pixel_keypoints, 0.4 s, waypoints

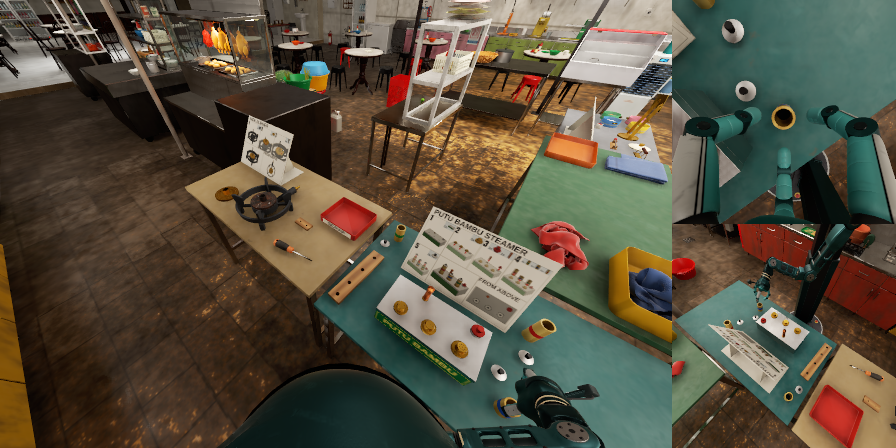R 483 457 566, 30 62 73, -30 78 -54, 61, tips 0 -39 152, 34 19 152, -34 19 152. Base. Camera 852, 0 -69 -72

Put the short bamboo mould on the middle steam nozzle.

R696767549679744537683795547t500500500i499500500m500499500 B500500500
